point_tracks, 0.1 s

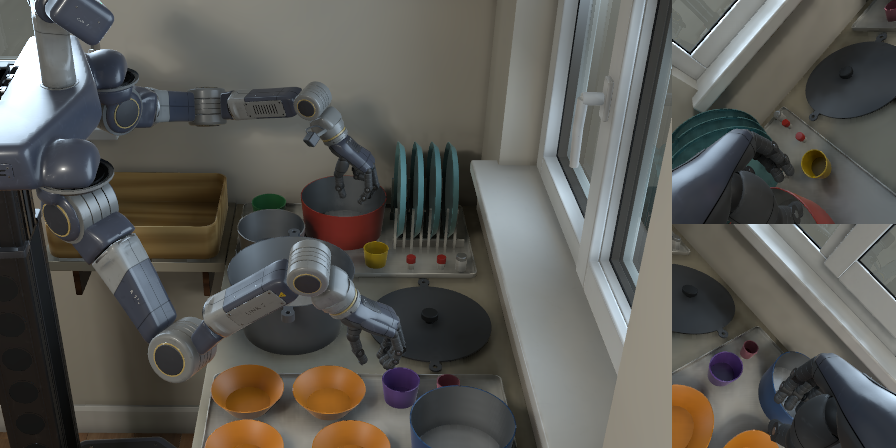R 63 224 1601, -1 86 51, 97 -12 22, 18, tips 15 30 124, 21 63 126, 4 63 125, -12 64 122, -28 66 109. L 39 -66 2128, -8 83 55, -96 -20 17, 29, tips 15 -23 125, 23 -66 125, 6 -68 126, -10 -40 66, -21 -39 60. Base. Camera 1206, 1 -86 -51
0: (373.8, 297.0, 1.539)
1: (361.1, 356.2, 1.597)
2: (382.3, 352.9, 1.605)
3: (0.015, 0.030, 0.124)
4: (0.021, 0.063, 0.126)
5: (0.004, 0.063, 0.125)
6: (-0.012, 0.064, 0.122)
7: (-0.028, 0.066, 0.109)
10: (357.1, 147.7, 2.062)
11: (342.0, 191.9, 2.132)
12: (362.8, 196.1, 2.123)
13: (0.015, -0.023, 0.125)
14: (0.023, -0.066, 0.125)
15: (0.006, -0.068, 0.126)
16: (-0.010, -0.040, 0.066)
17: (-0.021, -0.039, 0.060)
base: (0.000, 0.000, 0.000)

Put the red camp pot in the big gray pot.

0: (373.9, 297.0, 1.539)
1: (361.1, 356.2, 1.597)
2: (382.4, 352.8, 1.605)
10: (360.6, 149.8, 2.068)
11: (347.3, 192.8, 2.142)
12: (363.7, 197.9, 2.130)
13: (0.015, -0.027, 0.125)
14: (0.023, -0.064, 0.126)
15: (0.006, -0.064, 0.126)
